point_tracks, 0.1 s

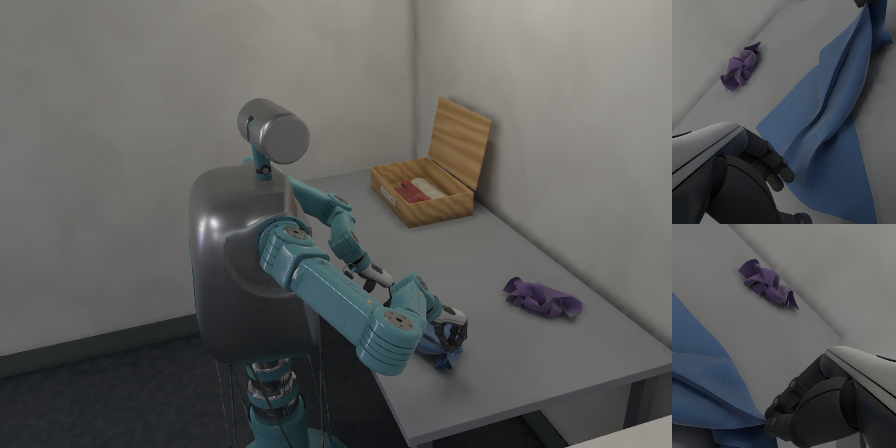R 277 298 1344, 8 89 44, 96 -19 21, 0, tips 16 41 125, 22 51 126, 6 48 125. L 120 233 1565, -4 90 44, -99 2 -14, 34, tips 15 -22 124, 21 -70 125, 4 -72 125. Base. Camera 963, -8 -89 -44
0: (448.7, 304.3, 1.292)
1: (444.7, 346.0, 1.342)
2: (452.1, 344.0, 1.347)
3: (0.016, 0.041, 0.125)
4: (0.022, 0.051, 0.126)
5: (0.006, 0.048, 0.125)
10: (380.4, 268.3, 1.513)
11: (367.7, 305.1, 1.561)
12: (386.3, 304.4, 1.569)
13: (0.015, -0.022, 0.124)
14: (0.021, -0.070, 0.125)
15: (0.004, -0.072, 0.125)
base: (0.000, 0.000, 0.000)

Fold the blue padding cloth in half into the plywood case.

0: (448.7, 304.2, 1.292)
1: (444.6, 346.0, 1.342)
2: (452.2, 344.0, 1.347)
3: (0.019, 0.072, 0.110)
4: (0.019, 0.030, 0.116)
5: (0.005, 0.040, 0.120)
10: (386.0, 260.6, 1.512)
11: (375.3, 298.5, 1.560)
12: (394.1, 296.0, 1.570)
13: (0.015, -0.021, 0.124)
14: (0.021, -0.072, 0.125)
